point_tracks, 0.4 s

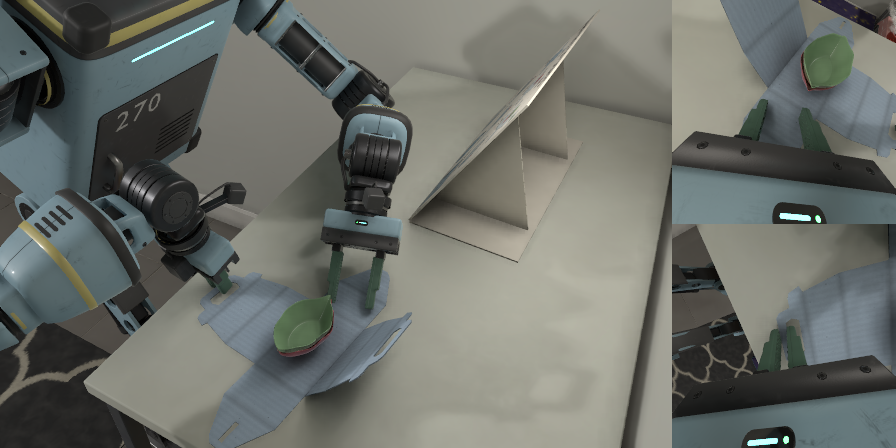R -174 86 848, 18 58 80, 80 38 -46, 10. L 22 106 820, -17 97 -14, -97 -15 19, 45. Base. Camera 1443, 0 -77 -64
0: (187.0, 235.5, 0.753)
1: (211.1, 276.3, 0.855)
2: (225.4, 285.0, 0.841)
10: (364.0, 215.7, 0.837)
11: (328.3, 292.7, 0.826)
12: (372.3, 300.5, 0.814)
base: (0.000, 0.000, 0.000)

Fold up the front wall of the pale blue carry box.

0: (194.6, 233.8, 0.737)
1: (211.5, 269.8, 0.845)
2: (225.3, 279.7, 0.834)
10: (364.1, 219.7, 0.841)
11: (328.8, 296.5, 0.832)
12: (372.4, 304.2, 0.820)
